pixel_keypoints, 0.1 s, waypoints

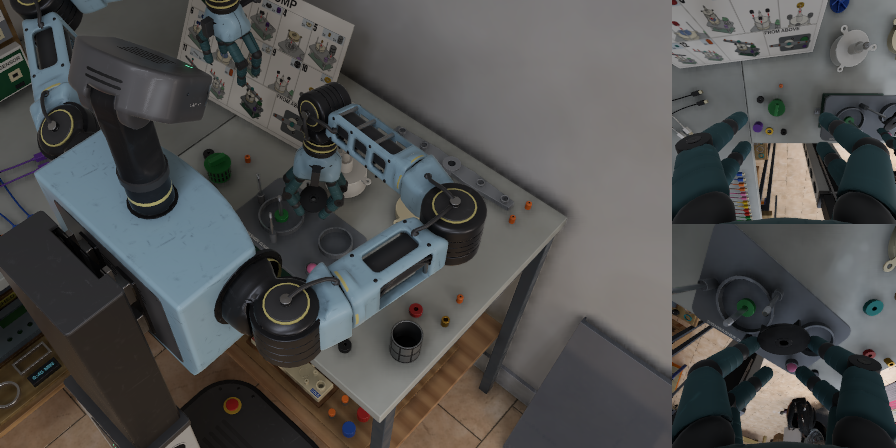R -43 -35 1345, -11 71 70, 99 14 2, 47, tips 19 -32 131, 19 32 131, -19 21 129, -19 -20 129. L -197 -304 1381, 0 59 80, 73 55 -41, 74, tips 19 44 131, 19 -46 131, -19 -46 131, -19 46 131. Base. Camera 1230, 0 -59 -81

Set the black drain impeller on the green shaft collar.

R481370469461446470490452470t500507499i500487498m500499500r500501500 L388181499411275500381244498t500495500i500504500m500504500r500496500 B500500500
